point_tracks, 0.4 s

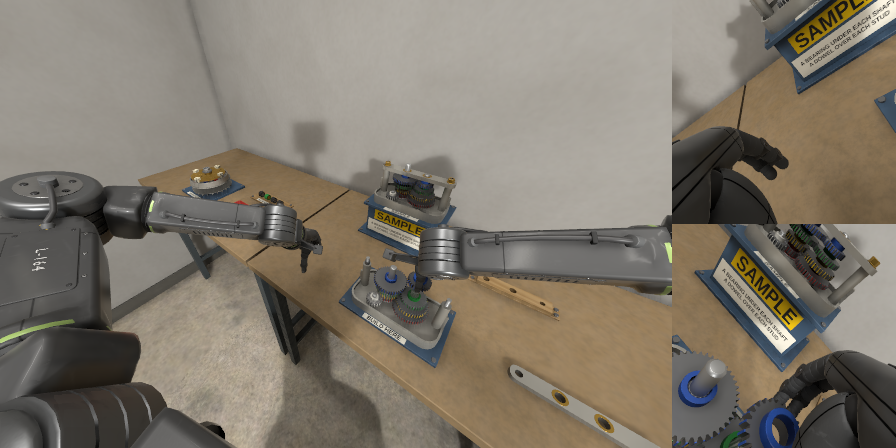R 194 126 516, 0 78 62, 47 -55 69, 42, tips 13 11 105, 20 65 105, 5 65 105, -9 35 47, -18 35 43. L -69 89 607, 0 79 62, -30 59 -75, 75, tips 13 4 104, 20 -83 105, 5 -83 105, -8 -34 55, -17 -33 50. Base. Camera 575, 0 -79 -62
0: (433.5, 239.3, 0.441)
1: (416.5, 287.9, 0.494)
2: (422.0, 268.5, 0.537)
3: (0.013, 0.011, 0.105)
4: (0.020, 0.065, 0.105)
5: (0.005, 0.065, 0.105)
6: (-0.009, 0.035, 0.047)
7: (-0.018, 0.035, 0.043)
10: (306.0, 220.7, 0.533)
11: (302.5, 268.8, 0.571)
12: (316.1, 244.3, 0.642)
13: (0.013, 0.004, 0.104)
14: (0.020, -0.083, 0.105)
15: (0.005, -0.083, 0.105)
16: (-0.008, -0.034, 0.055)
17: (-0.017, -0.033, 0.050)
base: (0.000, 0.000, 0.000)

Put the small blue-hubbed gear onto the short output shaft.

0: (432.0, 244.1, 0.450)
1: (416.1, 288.9, 0.508)
2: (420.3, 274.1, 0.541)
3: (0.014, 0.033, 0.100)
4: (0.019, 0.054, 0.103)
5: (0.005, 0.054, 0.102)
6: (-0.008, 0.035, 0.048)
10: (306.2, 220.7, 0.532)
11: (302.6, 268.8, 0.571)
12: (316.1, 244.3, 0.642)
13: (0.012, 0.004, 0.105)
